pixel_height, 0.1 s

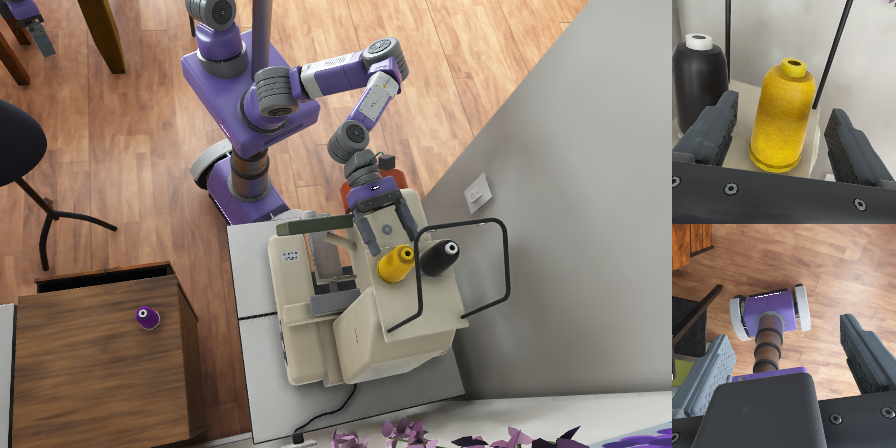R -547 942 825, 0 100 0, -59 0 81, 94. L 261 795 304, 42 9 -90, -91 0 -42, 76. Camera 1513, 17 91 38, 98 -18 0

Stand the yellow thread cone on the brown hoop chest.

R037034571 L398257707500500500500
